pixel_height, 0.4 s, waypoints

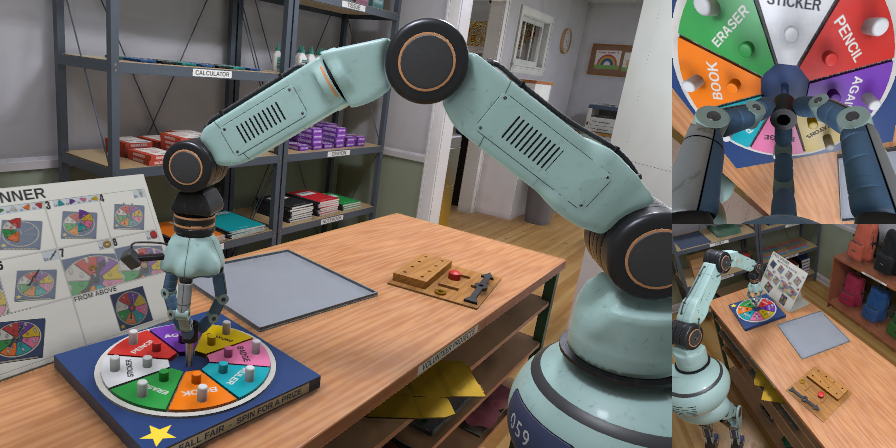R -185 406 781, 0 100 -2, 1 2 100, 18, tips 0 -17 146, 16 9 146, -14 8 146. Base. Camera 502, 3 27 96, 100 -10 0

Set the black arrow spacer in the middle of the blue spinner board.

R189338070500500500485t500510495i488493493m513492493
